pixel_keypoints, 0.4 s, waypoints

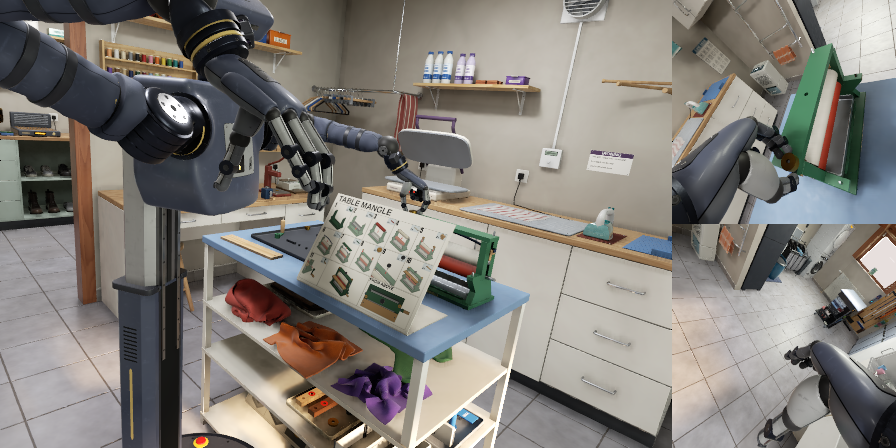R -72 -39 468, -10 97 24, 96 16 -24, 96, tips 15 -12 123, 21 106 124, 4 106 125, -13 107 122, -28 104 102. L 252 -46 1399, -8 97 24, -99 -10 6, 28, tips 16 -25 124, 23 -68 125, 6 -68 125, -10 -40 65, -22 -39 59. Base. Camera 499, 10 -97 -24

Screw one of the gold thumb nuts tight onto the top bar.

R441275499t500500500 L580424499570478492579478506t500500500i500499500m500500500r500500501l500500500 B500500500
